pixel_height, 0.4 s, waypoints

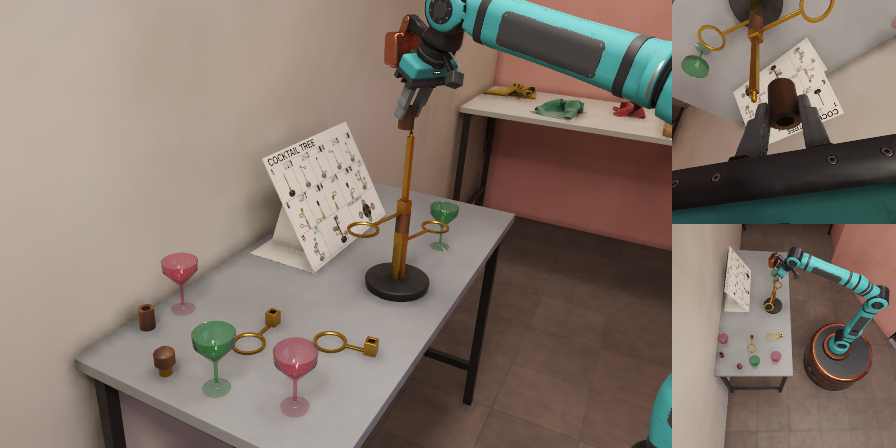R 155 278 1155, -25 91 33, -81 0 -59, 30. Camera 707, 2 42 91, 100 -4 0

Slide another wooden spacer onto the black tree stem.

R414105429500523499497
